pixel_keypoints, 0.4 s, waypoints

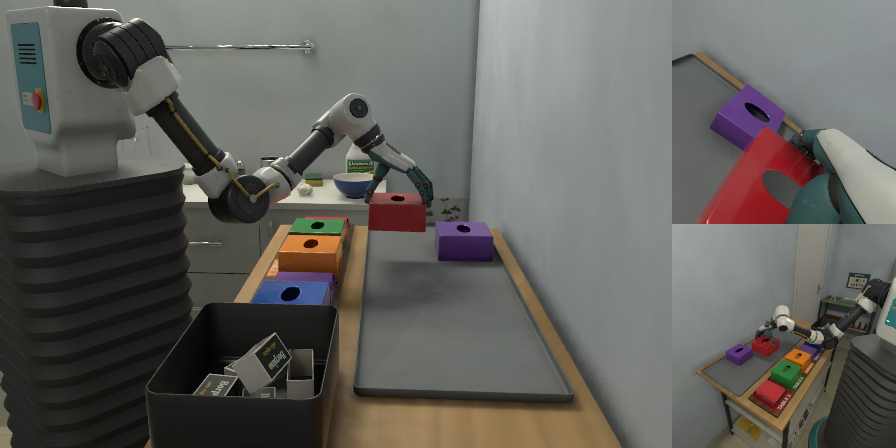R 139 -52 1409, 1 96 28, 100 2 -9, 96, tips 16 -20 119, 21 113 120, 4 112 123, -13 112 119, -28 104 102. Base. Camera 486, -1 -96 -28

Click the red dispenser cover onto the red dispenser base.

R561385501534464501586465501t498525505i500482506m501488503r501494502l500500500 B500500500
